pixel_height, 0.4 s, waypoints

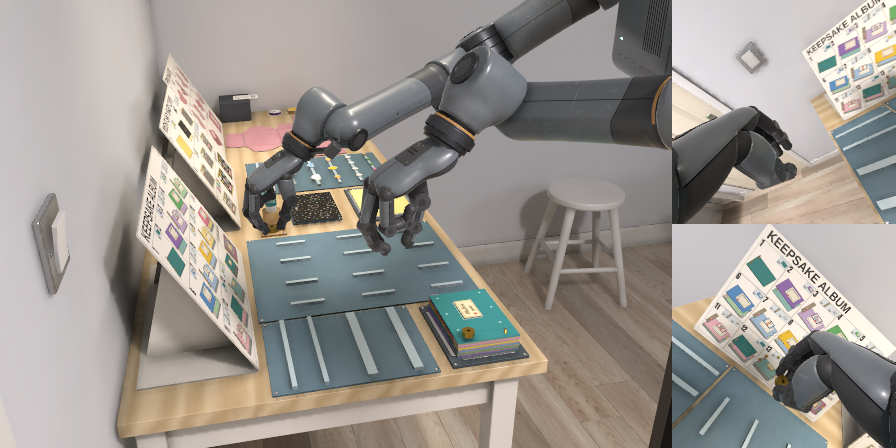R -132 495 1076, 0 100 0, -96 0 -26, 13, tips 16 32 123, 25 61 124, 6 61 125, -14 43 56. L 63 373 758, -2 100 -1, 94 2 34, 20, tips 16 -29 124, 25 -65 125, 6 -65 125, -13 -40 67. Base. Camera 649, -1 42 91, 100 3 0

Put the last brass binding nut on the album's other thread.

R318232155500465500487t502513496i500494498m500492497r500500500 L394236277500500500500t500500500i500500500m500500500r500500500 B500500500
